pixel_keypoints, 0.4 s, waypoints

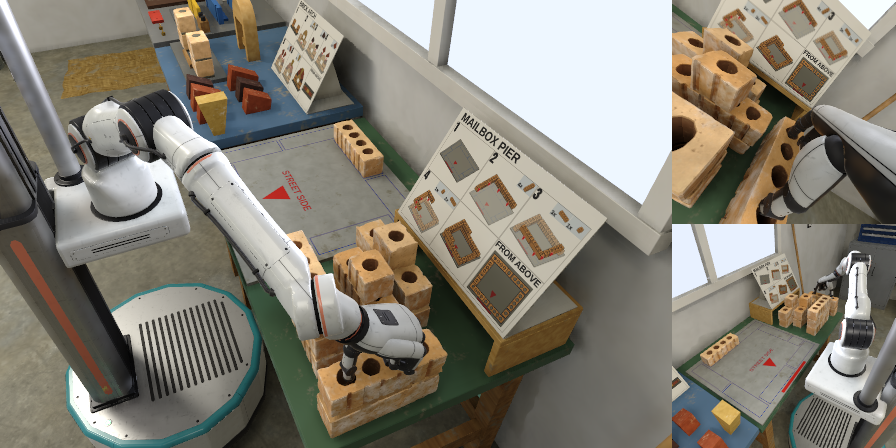R 88 258 935, 1 73 68, 92 -27 28, 81, tips 21 -2 176, 22 136 179, 9 64 89, -15 60 80, -31 59 72. Base. Camera 961, -1 -74 -67

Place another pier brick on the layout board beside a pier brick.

R550544408524627417568604415t500530501i501473502m500500500r500500500l501500500 B500500500
